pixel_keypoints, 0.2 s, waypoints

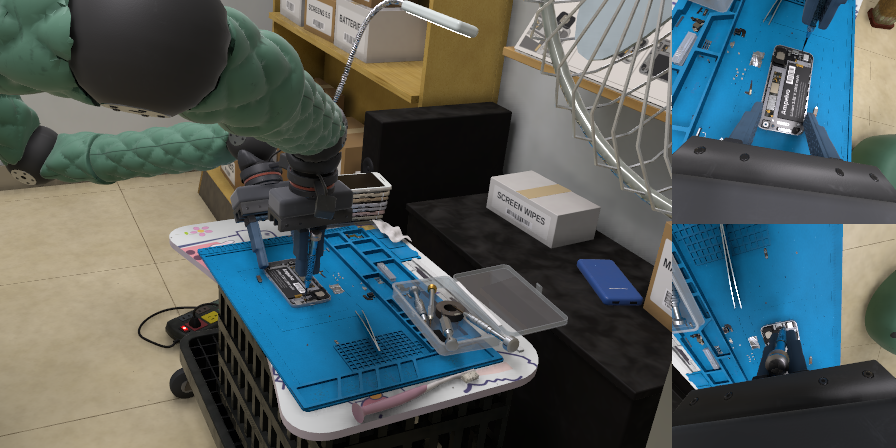R -41 60 1137, -6 90 43, -89 14 -43, 10. L -87 53 1257, 25 94 -22, -89 14 -43, 57. Base. Camera 618, 6 -90 -43

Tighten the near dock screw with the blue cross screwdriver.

R476448501477558501468564500 L428446500422557500468544501 B500500500
